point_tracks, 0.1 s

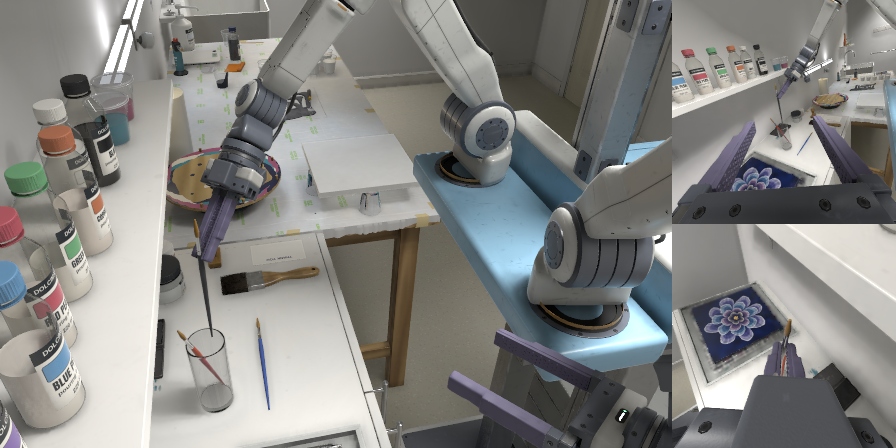R -196 42 828, -33 93 -17, -90 -25 36, 7. L 150 139 559, -73 -34 59, 68 -33 66, 80. Camera 1703, 0 -81 -58
0: (231.9, 177.3, 0.848)
1: (210.5, 253.6, 0.823)
2: (195.9, 248.8, 0.833)
10: (606.2, 426.8, 0.488)
11: (508.1, 337.9, 0.592)
12: (457.8, 386.7, 0.526)

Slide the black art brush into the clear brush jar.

0: (230.5, 197.7, 0.858)
1: (209.1, 273.6, 0.839)
2: (198.4, 269.9, 0.847)
10: (606.2, 426.6, 0.488)
11: (508.1, 337.8, 0.592)
12: (457.7, 386.5, 0.527)
